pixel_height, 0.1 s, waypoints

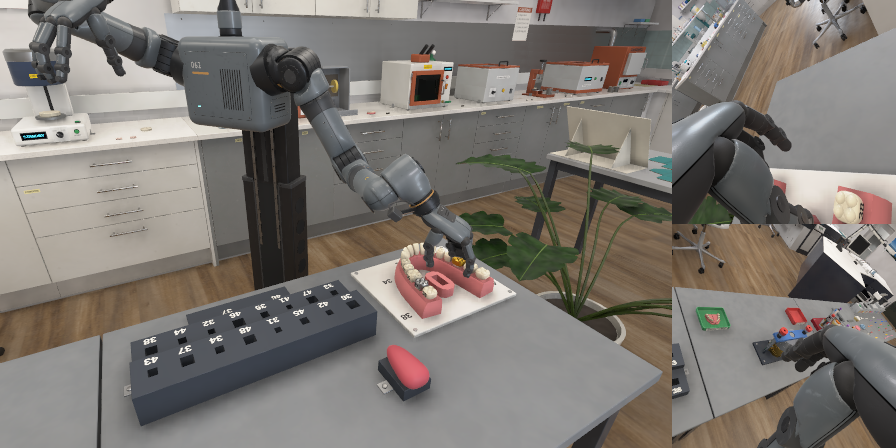R -437 59 728, 0 100 0, -42 0 -91, 96, tips 17 -13 122, 29 106 123, 6 107 125, -18 107 121. L 250 445 707, 10 99 9, -91 5 41, 41, tips 17 -7 124, 27 -85 126, 6 -44 75, -13 -41 66. Base. Camera 571, 0 44 90, 100 -1 0

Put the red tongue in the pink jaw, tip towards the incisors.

R089070513 L446268126501518500499t500500500i500501500m500500499r500500500 B500500500
